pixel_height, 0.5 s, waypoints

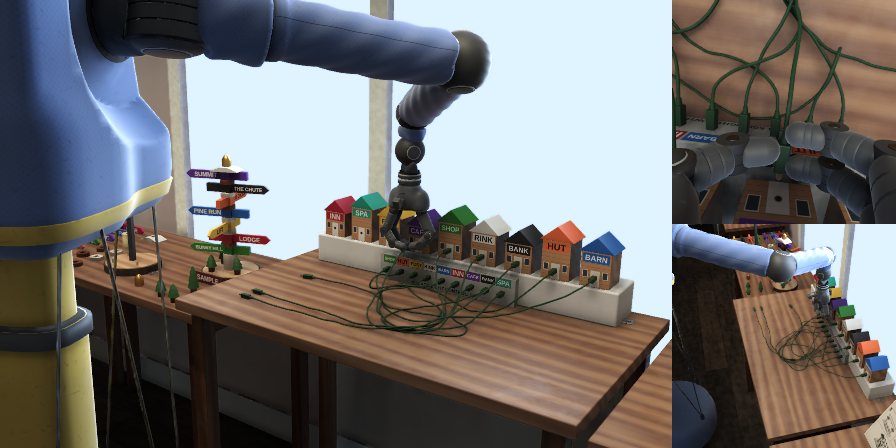R 190 541 1858, 1 100 2, -84 0 55, 4, tips 0 -15 158, 15 10 159, -15 12 160. Base. Camera 649, 0 25 97, 100 0 0

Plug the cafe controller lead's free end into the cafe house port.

R409247107498496501496t500515490i500489493m500485492 B500500500
